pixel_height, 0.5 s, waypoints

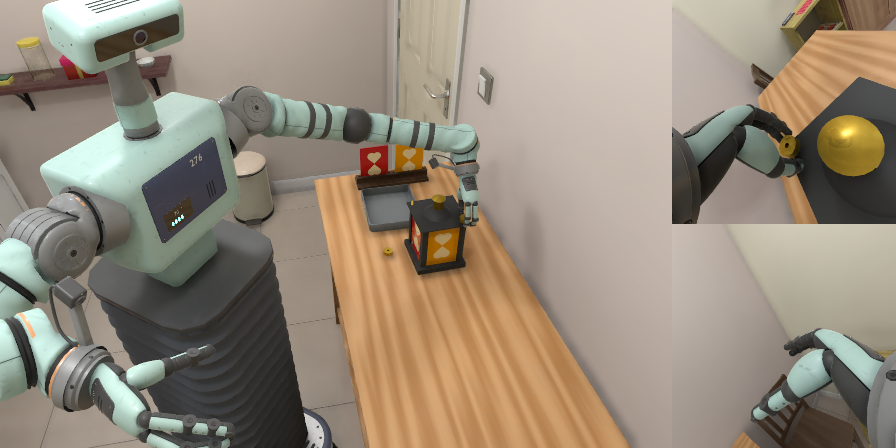R -148 426 270, 90 27 35, 36 0 -93, 81, tips 13 -10 103, 18 89 104, 3 90 105. L 295 833 1019, -1 100 0, -18 0 98, 34, tips 13 -16 105, 20 -63 106, 5 -63 105. Base. Camera 1008, -4 63 77, 100 6 0

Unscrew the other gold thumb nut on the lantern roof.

R212389582500500500500 L463217176501511500501t500500500i500500500m500500500 B500500500
